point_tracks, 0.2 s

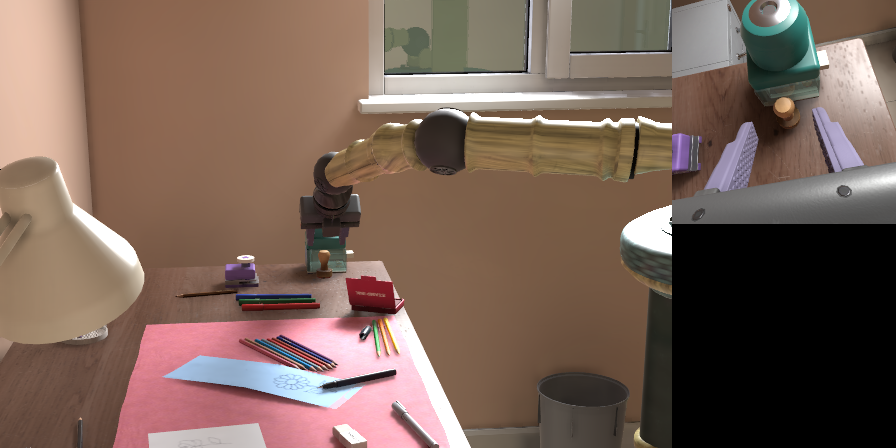R -19 28 2036, -7 53 85, 99 -4 11, 52. Camera 593, -1 -97 -23
0: (329.7, 203.7, 1.934)
1: (307.2, 237.7, 2.032)
2: (343.5, 236.4, 2.040)

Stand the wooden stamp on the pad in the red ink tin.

0: (328.5, 208.9, 1.948)
1: (306.3, 242.5, 2.045)
2: (342.3, 241.1, 2.053)
